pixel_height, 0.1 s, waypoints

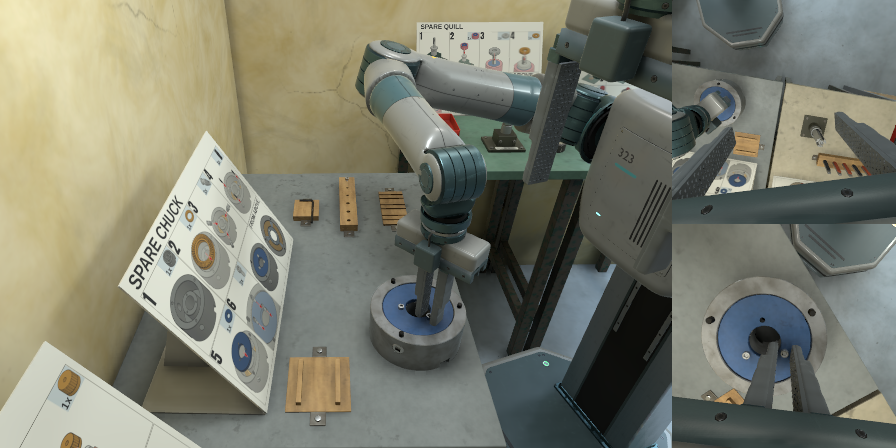R 151 568 527, 0 100 0, 74 0 -67, 17. L 222 234 340, 0 100 0, 32 0 -95, 128. Base. Camera 648, 0 59 80, 100 0 0

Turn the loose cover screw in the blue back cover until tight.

R429311080500427500483 L588207414500500500500 B500500500
